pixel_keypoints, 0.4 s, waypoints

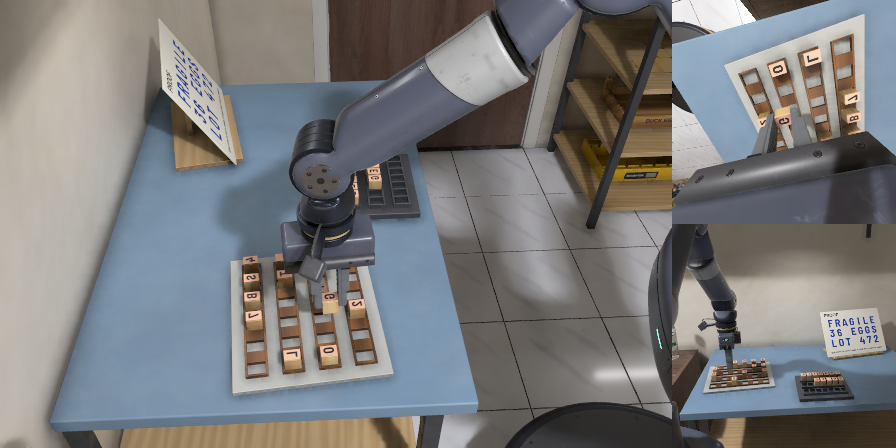R -8 96 832, 2 74 67, -99 10 -8, 21. Camera 698, -1 -75 -67

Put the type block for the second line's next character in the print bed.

R520392629530489616510491618
